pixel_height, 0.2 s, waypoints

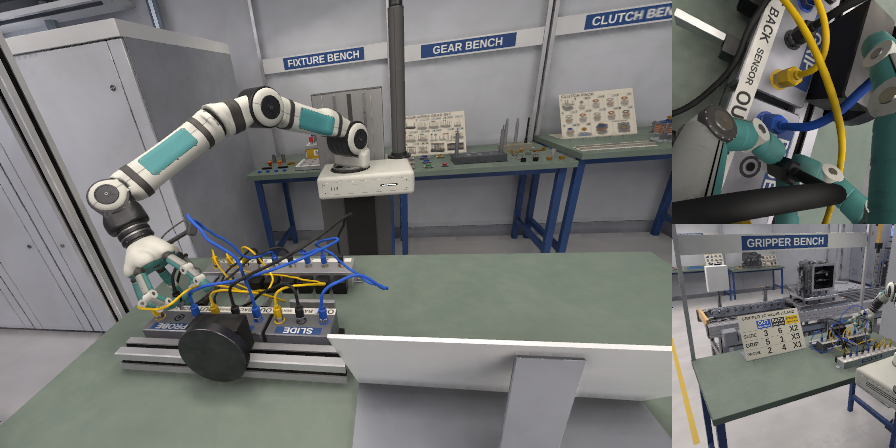R -357 364 500, 46 82 -33, -60 2 -80, 9, tips 0 -13 132, 89 -29 145, 7 9 132, -6 12 132, -88 -33 145. Base. Camera 473, -4 41 91, 99 11 0

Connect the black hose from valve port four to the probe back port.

R175304105499499501491t500511492i500500500m495492493r504489492l499504500
